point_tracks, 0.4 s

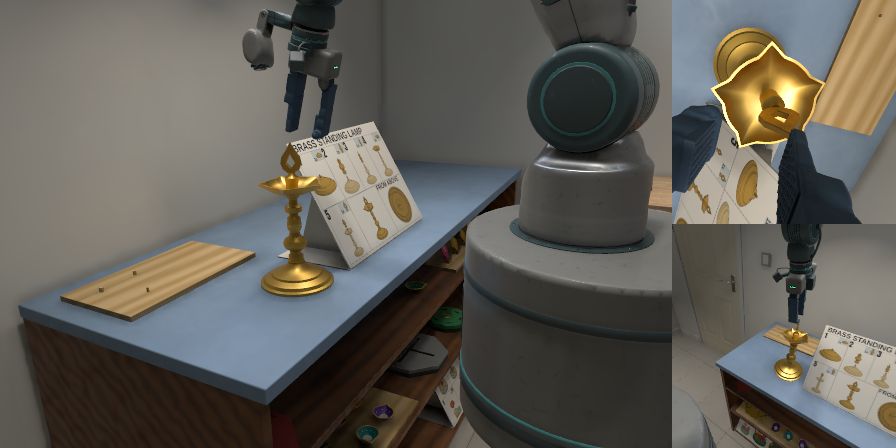R -76 -183 997, -19 86 47, -87 -37 32, 44. Base. Camera 439, -3 -95 -30
0: (305.0, 59.3, 0.941)
1: (308.8, 129.7, 0.986)
2: (279.8, 119.0, 1.007)
base: (0.000, 0.000, 0.000)

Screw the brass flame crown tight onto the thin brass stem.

0: (319.2, 56.9, 0.915)
1: (318.2, 122.1, 0.996)
2: (280.5, 115.9, 0.966)
